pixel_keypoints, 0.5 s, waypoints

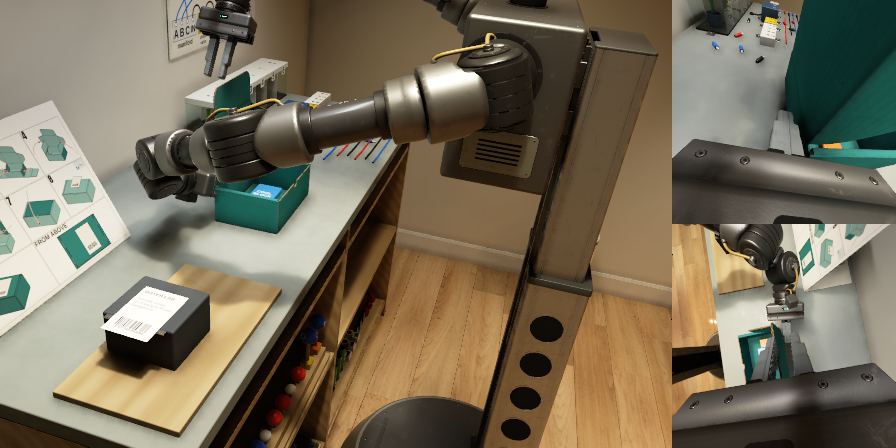R -246 -312 1264, -24 97 1, -96 -24 17, 20. L -270 -90 1369, 32 2 95, 91 26 -32, 0. Base. Camera 663, 8 -88 -47

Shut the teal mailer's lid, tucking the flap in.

R407200497400288501383282501 L352432498387442498377438499
